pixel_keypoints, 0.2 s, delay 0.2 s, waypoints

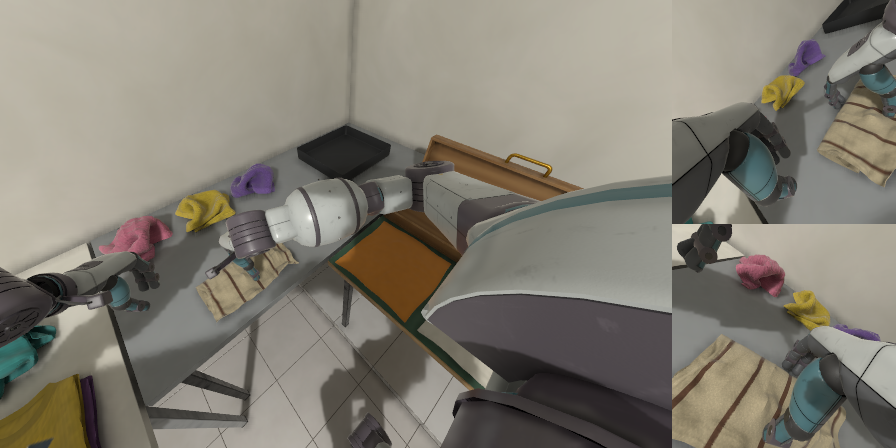R -270 118 668, -1 67 74, -70 -53 47, 89, tips 22 3 153, 30 112 155, 6 112 154. L -435 159 511, -1 66 75, 25 73 -64, 30, tips 21 -33 153, 30 -83 155, 6 -83 155. Base. Head -45 48. Camera 1408, 0 -67 -74

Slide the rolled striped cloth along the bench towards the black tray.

R396523514419576515402545508t500501500i500500500m500500500 L270563499308616505313590496t500500500m500500500 B500500500
